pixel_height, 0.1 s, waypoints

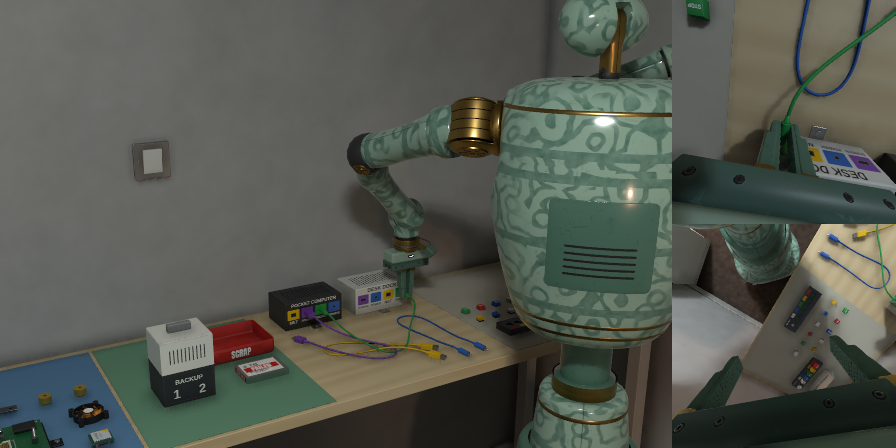R 532 446 1805, 0 100 0, -96 0 27, 110. L 174 766 1964, 0 100 -1, -88 -1 -48, 10. Base. Camera 812, 0 28 96, 100 1 0

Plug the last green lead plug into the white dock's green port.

R567186366 L402290046502500500490 B500500500
